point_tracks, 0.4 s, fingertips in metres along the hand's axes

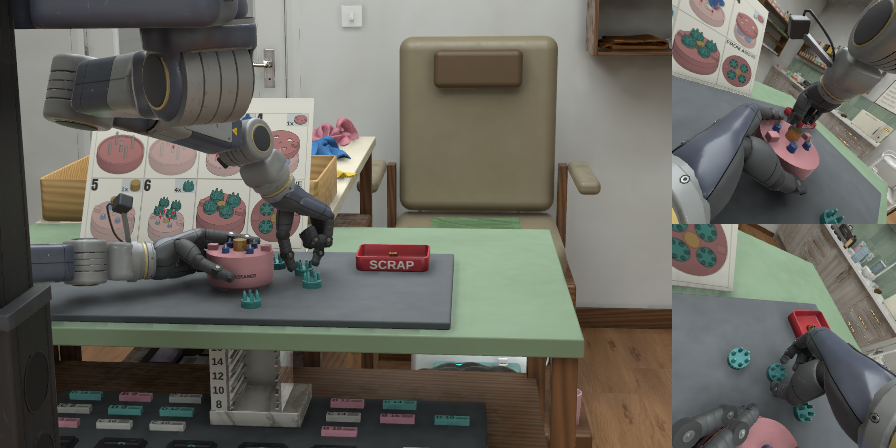R -52 59 1822, 2 98 22, 81 -14 58, 18, tips 15 24 124, 16 70 125, 6 44 74, -10 40 66, -21 39 60. L -151 58 1753, 94 28 -17, -27 40 -88, 96, tips 16 9 123, 23 -107 124, 5 -103 126, -12 -102 123, -28 -97 106. Base. Camera 485, -1 -98 -22
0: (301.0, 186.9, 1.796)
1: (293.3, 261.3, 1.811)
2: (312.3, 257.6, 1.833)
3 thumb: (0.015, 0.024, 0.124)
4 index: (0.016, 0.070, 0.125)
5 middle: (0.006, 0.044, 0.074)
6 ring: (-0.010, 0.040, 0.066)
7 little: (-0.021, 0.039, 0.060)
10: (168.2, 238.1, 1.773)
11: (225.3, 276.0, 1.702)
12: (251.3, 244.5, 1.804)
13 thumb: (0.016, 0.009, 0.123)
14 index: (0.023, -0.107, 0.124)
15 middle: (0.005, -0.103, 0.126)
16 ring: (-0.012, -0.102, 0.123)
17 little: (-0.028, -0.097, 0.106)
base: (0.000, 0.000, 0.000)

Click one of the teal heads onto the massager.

0: (301.1, 187.1, 1.796)
1: (295.4, 261.1, 1.814)
2: (310.3, 258.2, 1.831)
3 thumb: (0.015, 0.031, 0.124)
4 index: (0.016, 0.065, 0.125)
5 middle: (0.006, 0.044, 0.075)
7 little: (-0.022, 0.039, 0.059)
10: (168.5, 240.4, 1.775)
11: (227.0, 276.5, 1.709)
12: (250.1, 249.1, 1.800)
13 thumb: (0.011, -0.002, 0.124)
14 index: (0.018, -0.099, 0.126)
15 middle: (0.005, -0.089, 0.126)
16 ring: (-0.011, -0.097, 0.124)
17 little: (-0.028, -0.099, 0.105)
